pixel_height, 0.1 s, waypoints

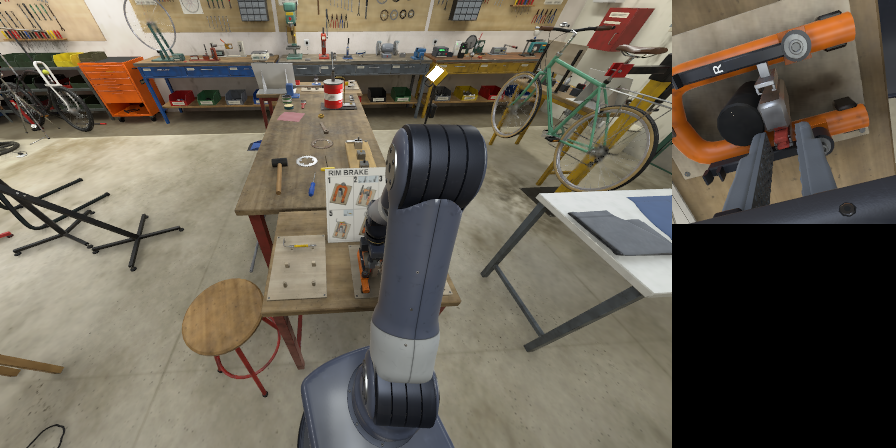R 121 632 450, -1 100 0, 7 0 -100, 21. Camera 726, 0 71 71, 100 0 0

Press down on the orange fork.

R372258106499500499501
